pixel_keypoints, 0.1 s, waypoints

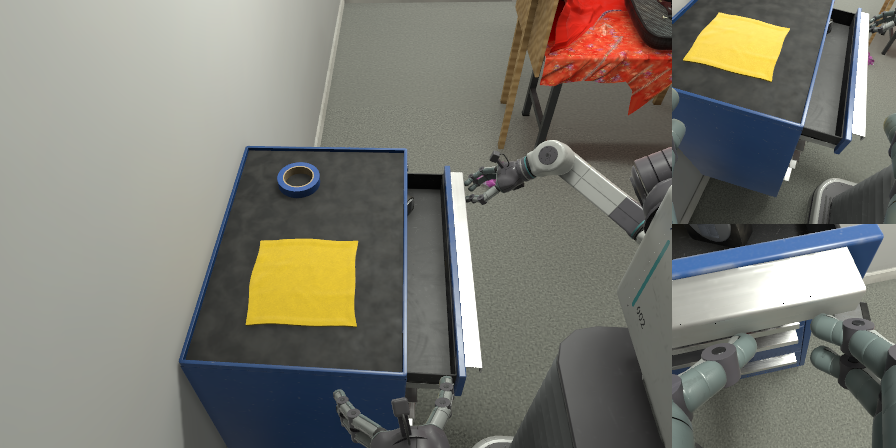R 364 -88 1436, -70 31 65, 26 -73 63, 34, tips 0 -26 145, 12 25 146, -12 25 146. L 80 237 733, -7 -30 95, 98 -18 2, 126, tips 0 75 145, 12 -74 147, -12 -74 147. Camera 1935, -5 -67 -74

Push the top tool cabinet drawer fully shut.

R645424506604460505607436508t500500499i500501500m500500500 L574846501607739501504769501
